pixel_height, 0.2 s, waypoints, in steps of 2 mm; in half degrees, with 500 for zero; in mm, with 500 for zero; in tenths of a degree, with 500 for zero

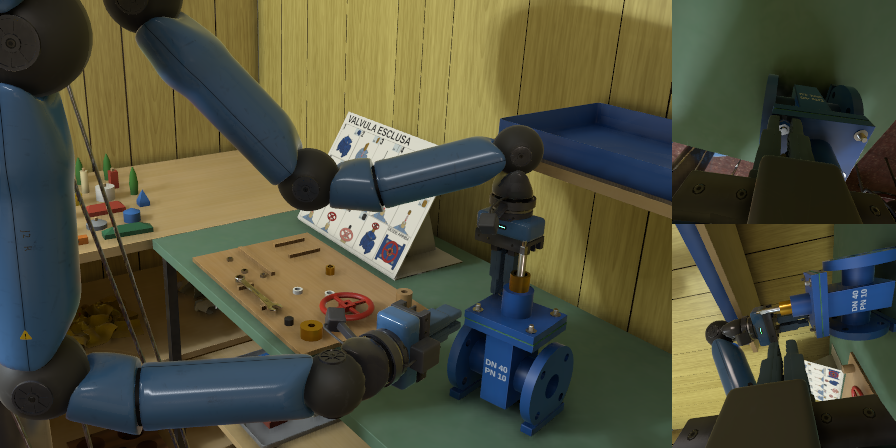R 161 496 920, 69 0 72, 0 100 0, 7. L 280 538 1110, 0 100 -4, 70 -3 -71, 12. Base. Camera 1497, 1 37 93, 100 -2 0

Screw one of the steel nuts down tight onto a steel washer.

R447318501500500500502 L503285480500552498489 B500500499
